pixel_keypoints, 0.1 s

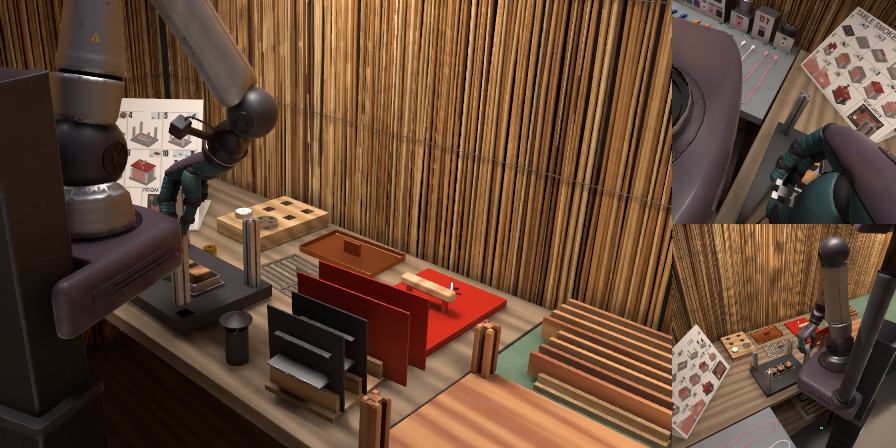R -258 0 1178, -22 96 19, -69 -29 66, 16, tips 14 31 124, 23 62 125, 6 62 125, -10 43 56, -22 42 51. Base. Camera 654, 2 -92 -39

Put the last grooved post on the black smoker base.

R354396502345506506338501497t503526490i498485494m500488494r500499499l501499501 B500500500
